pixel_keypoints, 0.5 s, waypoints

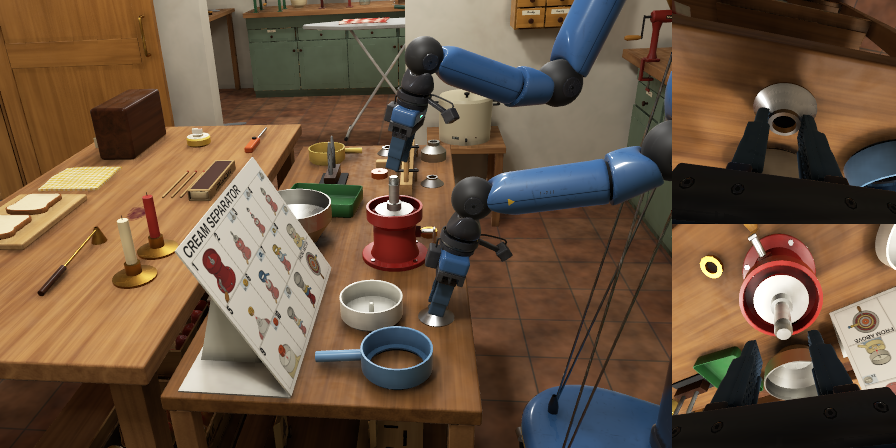R 131 -137 1298, -18 85 50, -39 41 -82, 48. L 191 150 1154, -21 87 45, -14 42 -89, 31. Base. Camera 664, -6 -90 -42

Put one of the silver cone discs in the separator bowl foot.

R574323500 L619508477601597490600588466
